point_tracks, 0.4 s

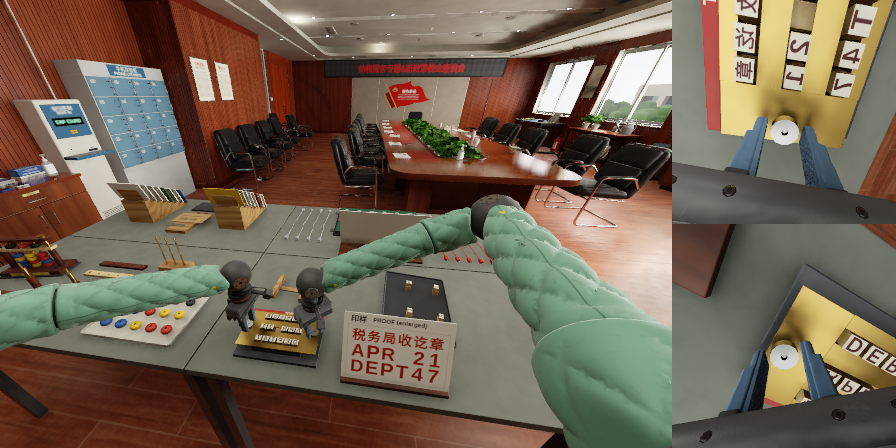R -70 348 758, -1 87 48, -83 26 -49, 34. L -295 332 786, -1 87 49, -22 47 -85, 34. Camera 731, 0 -87 -49
0: (312.0, 303.8, 0.700)
1: (320.7, 325.9, 0.772)
2: (306.2, 334.0, 0.745)
10: (240.7, 295.8, 0.727)
11: (243.1, 328.5, 0.762)
12: (251.8, 315.0, 0.809)

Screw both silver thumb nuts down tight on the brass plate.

0: (311.9, 303.8, 0.700)
1: (317.2, 323.4, 0.780)
2: (309.6, 336.9, 0.737)
10: (240.8, 296.0, 0.728)
11: (248.3, 328.4, 0.764)
12: (247.1, 315.5, 0.808)
